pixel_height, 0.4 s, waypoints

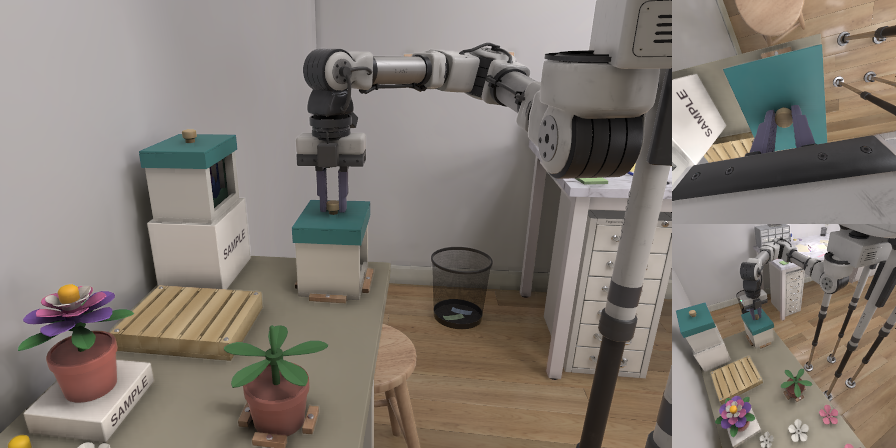R -12 285 839, 0 100 -1, 99 0 -16, 22. Base. Camera 433, -1 36 93, 100 3 0

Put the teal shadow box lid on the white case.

R333209137500500500478 B500500500
